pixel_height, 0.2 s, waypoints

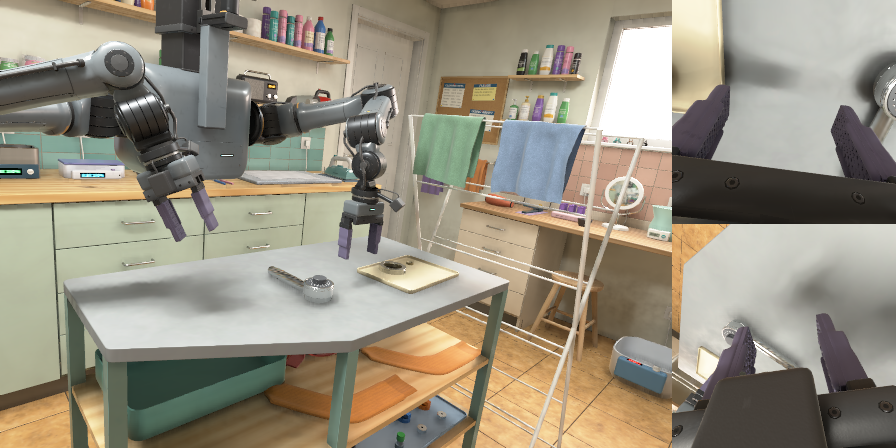R -235 208 744, 43 90 7, -90 42 10, 56. L 86 290 983, 0 100 0, -73 0 -68, 90. Base. Camera 380, 2 23 97, 99 -10 0

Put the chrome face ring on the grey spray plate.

R213236147488484506500 L370247088500487500500 B500500500
